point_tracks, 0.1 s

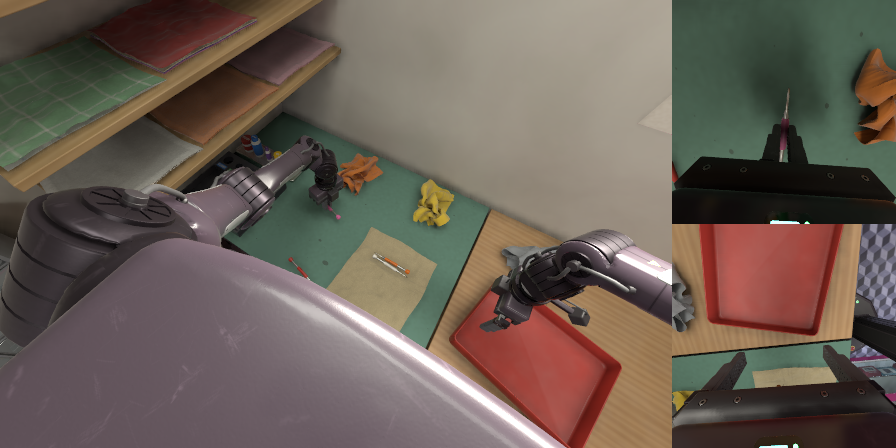R 380 195 646, 0 51 86, -57 71 -41, 110. L -32 -67 957, 0 50 86, 75 -57 33, 9. Base. Head 35 59. Camera 838, 0 -51 -86
0: (524.0, 289.8, 0.543)
1: (502.5, 282.8, 0.673)
2: (484.6, 328.1, 0.619)
10: (325.1, 182.6, 0.853)
11: (329.2, 201.8, 0.962)
12: (322.9, 206.2, 0.952)
base: (0.000, 0.000, 0.000)
head: (0.608, 1.037)

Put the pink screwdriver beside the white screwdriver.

0: (524.3, 289.8, 0.542)
1: (502.7, 282.7, 0.673)
2: (484.8, 328.1, 0.619)
10: (332.7, 186.0, 0.826)
11: (335.7, 205.5, 0.934)
12: (330.0, 209.9, 0.925)
